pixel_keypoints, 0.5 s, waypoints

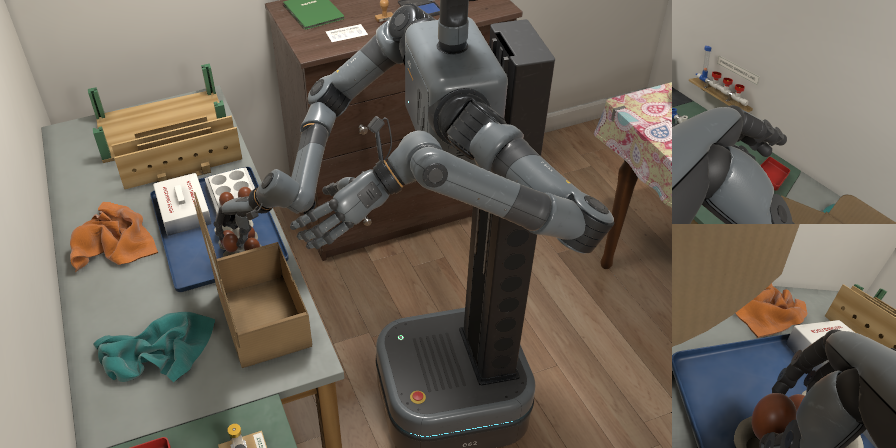R -267 34 1997, -19 82 54, -82 -43 37, 21, tips 15 19 123, 25 69 125, 6 44 70, -13 40 61. L -39 -27 1456, -71 22 67, 42 -63 65, 96, tips 17 13 122, 29 -106 123, 6 -107 125, -18 -107 121. Base. Camera 1456, -6 -73 -68

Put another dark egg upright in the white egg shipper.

R394412520393475521385468518t502511499i499490498m500500495r500501496 L525453500 B500500500
